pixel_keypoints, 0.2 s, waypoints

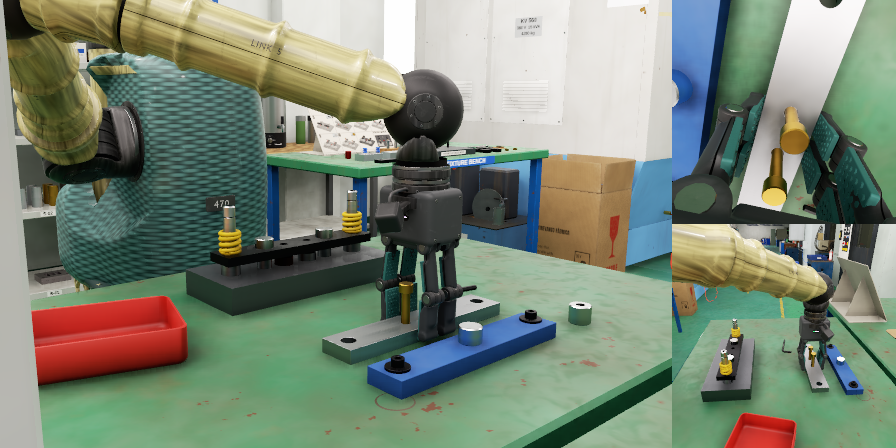R 94 104 781, 0 98 19, -64 -15 75, 46. Base. Camera 1125, 0 -98 -19

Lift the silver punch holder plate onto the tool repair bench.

R582480500605648493555622506 B500500500
